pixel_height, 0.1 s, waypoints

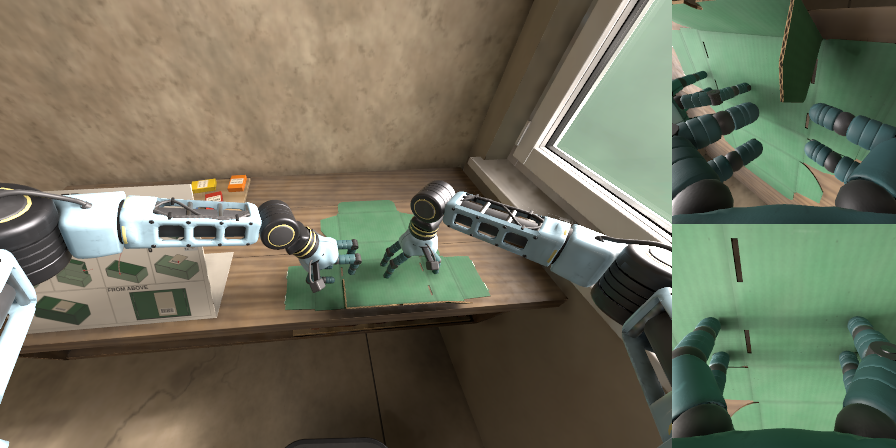R 194 537 385, 0 100 0, -99 0 -11, 112, tips 19 -64 131, 19 65 131, -19 64 131, -19 -64 131. L 19 487 336, 55 83 13, -83 56 -6, 37, tips 19 27 111, 19 -27 111, -19 -27 111, -19 26 111. Base. Head -1 45. Camera 551, 0 70 71, 100 0 0

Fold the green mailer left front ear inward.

R408269000499500500486t501506502i500488504m500494502r500507502 L321252045499502499501t500500500i500500500m500500500r500501500 B500500500
